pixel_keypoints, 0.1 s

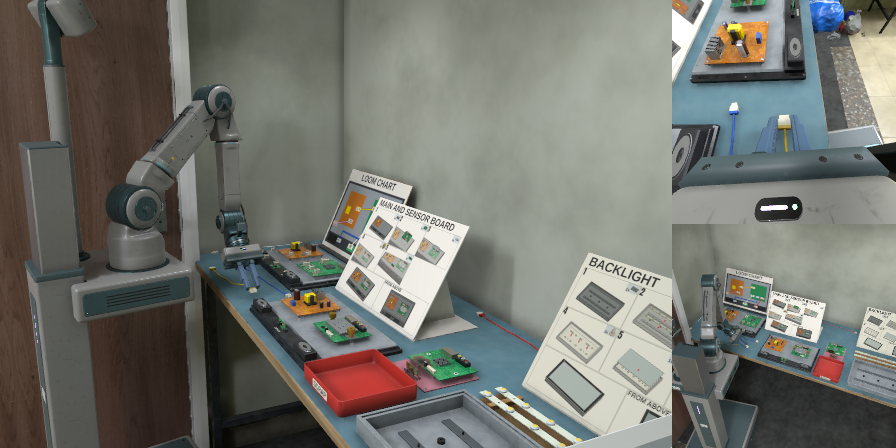R -239 172 1775, 35 81 -47, -88 11 -47, 19. Base. Camera 1431, 0 -97 -23

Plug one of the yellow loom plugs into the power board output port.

R418516511431571520425573525
